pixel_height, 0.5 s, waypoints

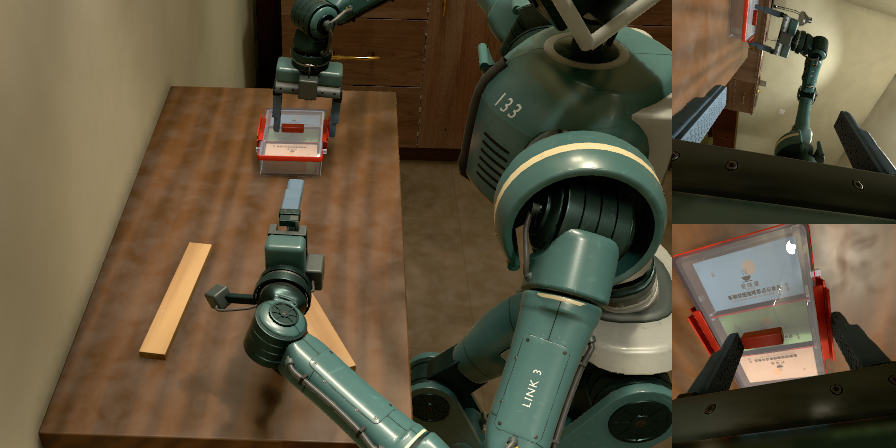R -44 794 1353, -8 100 0, 100 8 -3, 87. L -43 700 934, 8 -1 100, -1 -100 -1, 110. Base. Camera 849, 1 60 80, 100 -1 0

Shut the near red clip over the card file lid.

R300124057500500494486 L295224150 B500500500
